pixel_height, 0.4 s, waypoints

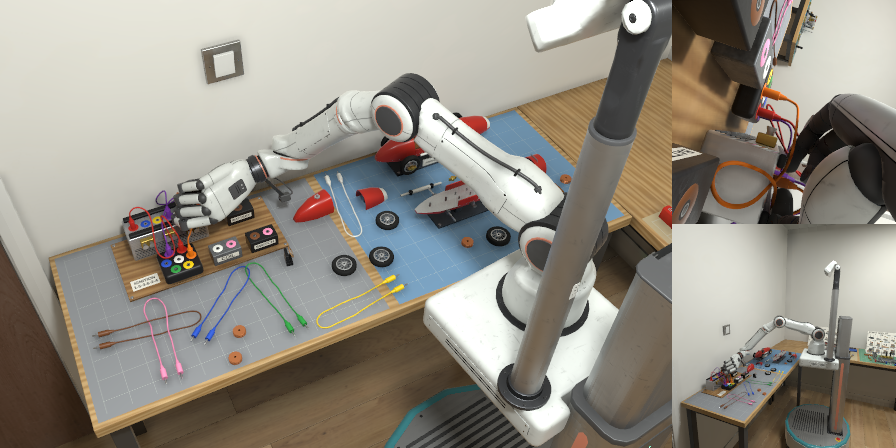R -374 1175 1170, -92 34 21, -25 -9 -96, 9, tips 23 46 153, 24 91 157, 9 62 105, -14 57 93, -30 55 84. Base. Camera 1269, -1 73 69, 100 1 0

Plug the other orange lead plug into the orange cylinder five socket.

R177205094500499500507t503492502i500497500m500500501r500500501l500501499 B500500500
